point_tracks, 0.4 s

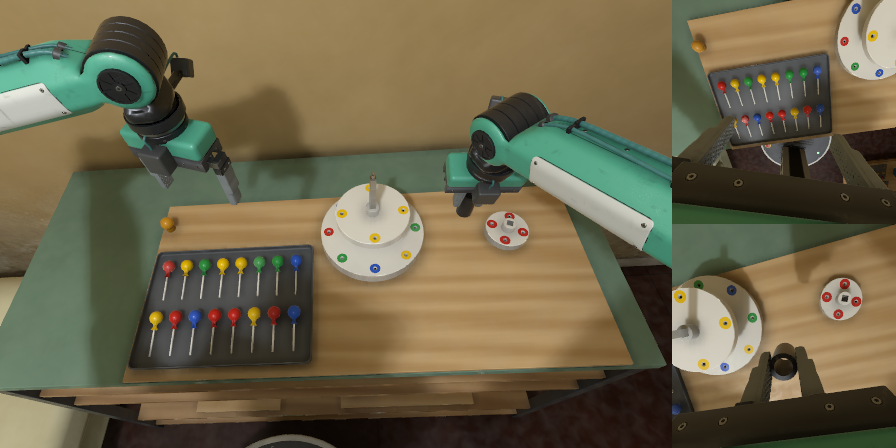R 232 -44 668, 8 35 93, 100 0 -9, 27. L -208 -56 579, 6 55 83, 95 23 -22, 110. Base. Camera 763, -7 -55 -83
0: (487.3, 164.1, 0.556)
1: (453.6, 198.2, 0.670)
2: (480.8, 198.1, 0.666)
10: (163.1, 125.7, 0.479)
11: (236.0, 195.0, 0.564)
12: (161.7, 177.5, 0.593)
base: (0.000, 0.000, 0.000)

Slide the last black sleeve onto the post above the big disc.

0: (423.5, 137.9, 0.536)
1: (407.5, 177.0, 0.649)
2: (419.5, 176.9, 0.648)
10: (162.9, 125.8, 0.479)
11: (235.9, 195.0, 0.564)
12: (161.7, 177.4, 0.594)
